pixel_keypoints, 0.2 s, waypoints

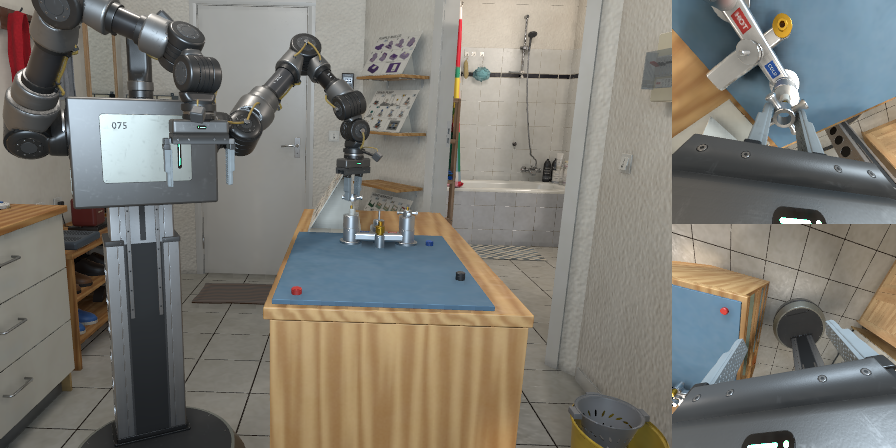R -278 -91 1090, -3 98 21, -90 7 -44, 110. L 52 -89 1696, -3 98 21, -72 12 -69, 31. Base. Camera 1292, 3 -98 -21

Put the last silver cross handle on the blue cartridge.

R363343500 L516403499513459506517459493 B500500500
